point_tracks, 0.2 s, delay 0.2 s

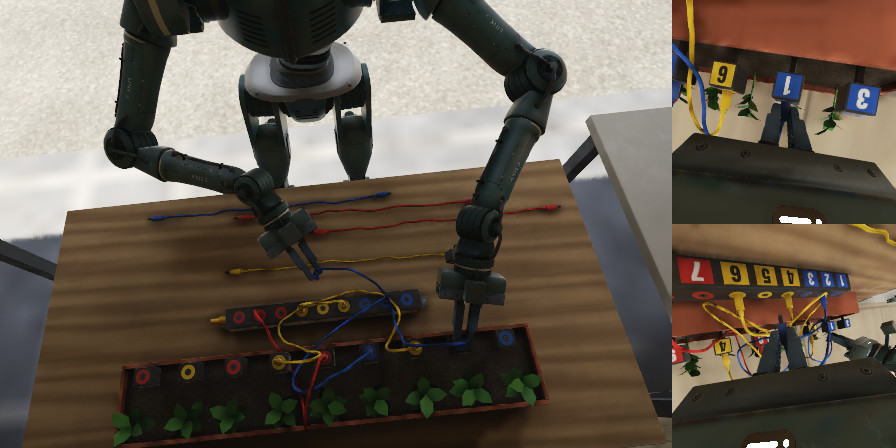R -47 97 812, 55 82 17, 79 -57 21, 11. L 232 206 724, -9 99 13, 99 10 -9, 11. Base. Camera 1729, -4 -40 -92
0: (278.8, 222.4, 0.792)
1: (306.2, 274.9, 0.808)
2: (318.3, 266.0, 0.815)
10: (470.7, 272.1, 0.709)
11: (470.8, 337.0, 0.723)
12: (453.4, 334.9, 0.725)
base: (0.000, 0.000, 0.000)

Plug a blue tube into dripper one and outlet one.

0: (279.3, 223.7, 0.792)
1: (308.9, 274.7, 0.810)
2: (316.7, 268.8, 0.814)
10: (470.4, 273.0, 0.713)
11: (467.1, 336.8, 0.729)
12: (456.0, 335.4, 0.731)
